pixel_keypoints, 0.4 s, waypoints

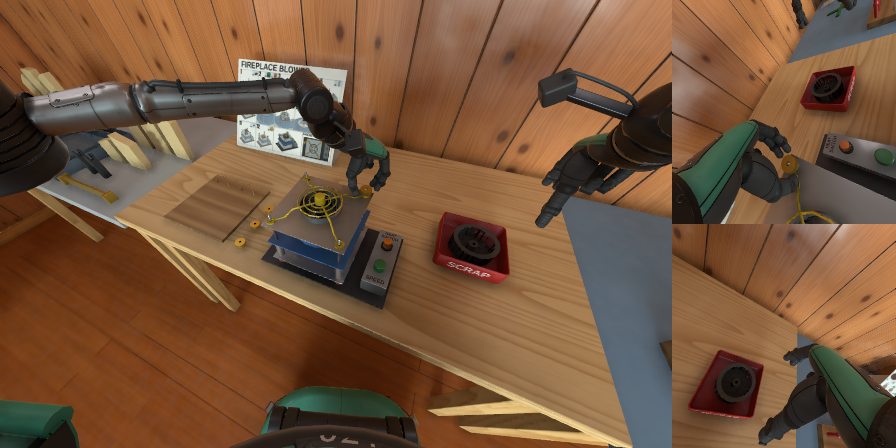R 350 -41 367, 1 66 75, 63 -59 51, 96, tips 15 -12 123, 23 106 124, 6 106 126, -10 40 66, -22 39 60. L 65 -80 486, 1 65 76, -89 35 -29, 33, tips 15 -23 124, 24 -71 125, 6 -71 125, -10 -39 65, -21 -39 59. Base. Head 4 41. Camera 481, -1 -66 -75

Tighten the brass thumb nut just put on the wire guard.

R779354500t500500500i500500500m500501500r500500500l500500500 L536366502526454487532434514t500500500i500500500m500499500r500499500l500500501 B500500500
